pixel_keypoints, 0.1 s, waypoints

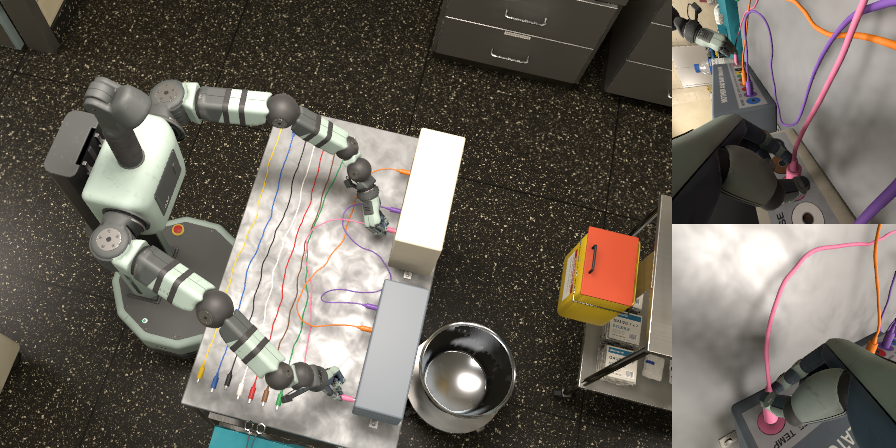R 12 459 1953, 55 73 40, 15 -55 82, 0, tips 16 30 104, 14 44 105, 6 37 53, -9 36 47. L 144 11 2138, 62 43 65, 23 -90 38, 8, tips 13 -24 104, 13 -55 105, 5 -36 62, -8 -33 55. Base. Camera 2026, 2 -38 -92

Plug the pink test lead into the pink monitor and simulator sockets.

R481709501505757501506749501t498514495i502489495m500500500r500500501 L523478500549497500546514499t501500501i500500500m500500500r500500500 B499500500
